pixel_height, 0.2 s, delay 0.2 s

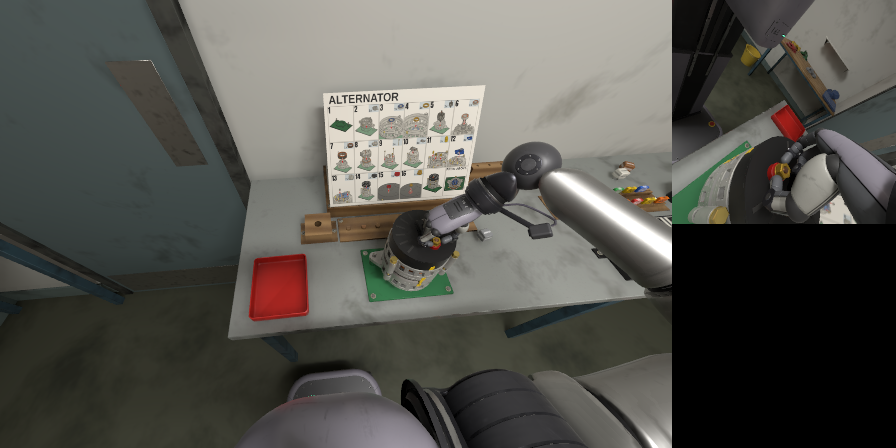R 198 422 253, 1 100 1, -98 1 -18, 9, tips 14 23 91, 15 52 92, 6 36 57, -8 34 51. Base. Head -6 54. Camera 616, 0 81 58, 100 0 0

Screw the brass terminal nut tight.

R432242195499420501503t500500500i499504500m500500503r500500502 B500500500
